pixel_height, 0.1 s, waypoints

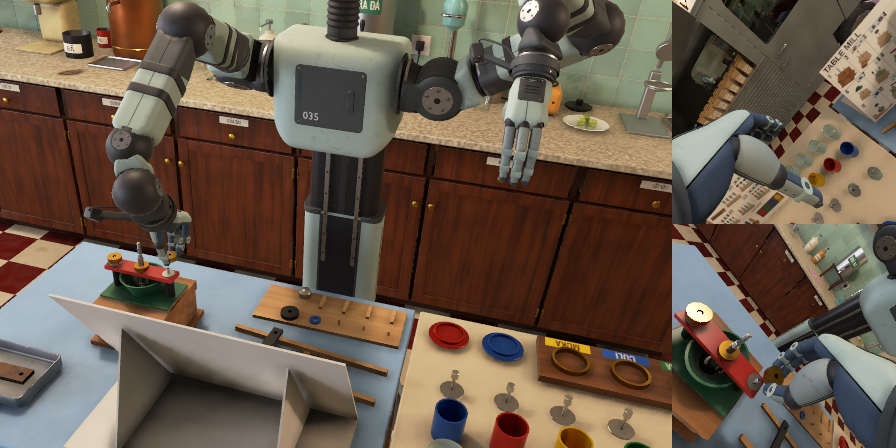R -261 591 873, 1 100 1, 21 -1 98, 17, tips 13 24 104, 20 55 105, 5 52 105, -9 35 47. L 262 331 762, 0 100 0, 25 0 97, 81, tips 13 10 103, 18 -89 104, 3 -89 105, -11 -90 102. Base. Camera 776, 3 51 86, 100 -6 0

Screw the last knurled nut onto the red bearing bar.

R166259175500496500485t501515496i500493499m499493496r500500500 L506160445500500500500 B499499500
